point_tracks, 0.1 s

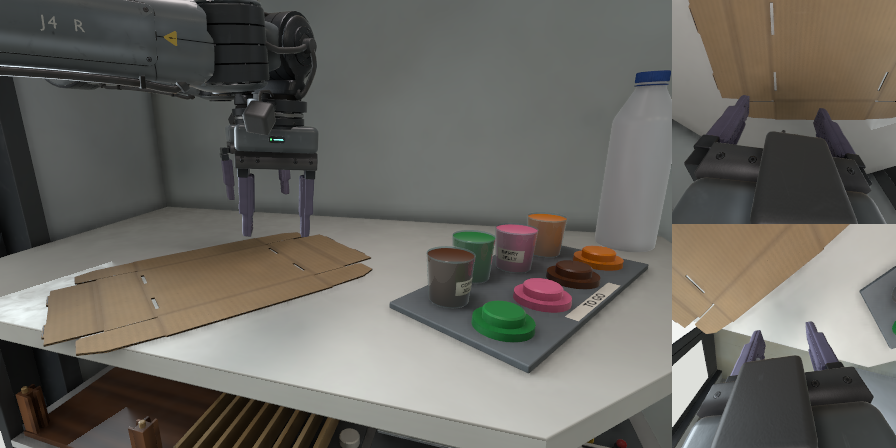R -75 1 499, -5 97 26, 99 1 13, 60. L -150 -66 758, 3 96 26, -93 13 -36, 94. Base. Camera 265, -3 -96 -27
0: (276.4, 126.8, 0.468)
1: (243.4, 223.6, 0.493)
2: (307.1, 224.3, 0.504)
10: (251.8, 124.8, 0.726)
11: (227.1, 191.9, 0.737)
12: (286.0, 186.1, 0.778)
base: (0.000, 0.000, 0.000)

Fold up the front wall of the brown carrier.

0: (276.4, 126.6, 0.467)
1: (243.4, 223.6, 0.493)
2: (307.2, 224.3, 0.504)
10: (252.0, 124.8, 0.725)
11: (227.2, 192.0, 0.737)
12: (286.2, 186.2, 0.778)
base: (-0.006, -0.013, 0.093)
